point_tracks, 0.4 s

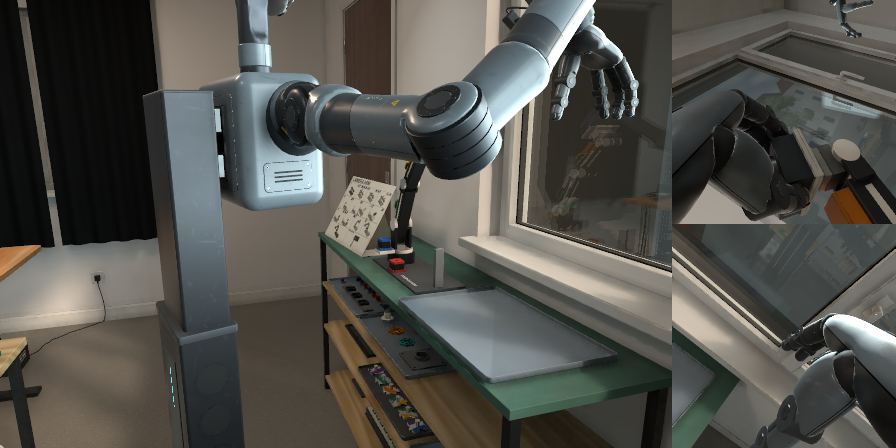R 415 -188 792, 3 98 22, 94 -10 33, 96, tips 17 -13 122, 29 106 123, 6 107 125, -18 107 121. L 233 -289 1514, 87 47 -15, -17 57 80, 44, tips 18 -15 124, 26 -75 124, 6 -76 125, -15 -69 121. Base. Camera 515, -2 -98 -21
0: (589.9, 34.3, 0.766)
1: (556.3, 111.3, 0.773)
2: (609.2, 109.9, 0.811)
3: (0.017, -0.013, 0.122)
4: (0.029, 0.106, 0.123)
5: (0.006, 0.107, 0.125)
6: (-0.018, 0.107, 0.121)
10: (374.9, 116.0, 1.532)
11: (405.1, 139.6, 1.539)
12: (411.0, 125.1, 1.488)
13: (0.018, -0.015, 0.124)
14: (0.026, -0.075, 0.124)
15: (0.006, -0.076, 0.125)
16: (-0.015, -0.069, 0.121)
base: (0.000, 0.000, 0.000)

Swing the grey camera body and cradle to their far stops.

0: (590.1, 35.1, 0.769)
1: (556.5, 111.7, 0.775)
2: (609.3, 110.4, 0.814)
4: (0.029, 0.106, 0.124)
10: (380.9, 118.3, 1.486)
11: (410.1, 143.2, 1.507)
12: (415.9, 135.1, 1.462)
13: (0.020, -0.051, 0.114)
14: (0.024, -0.055, 0.119)
15: (0.006, -0.064, 0.122)
base: (0.000, 0.000, -0.002)
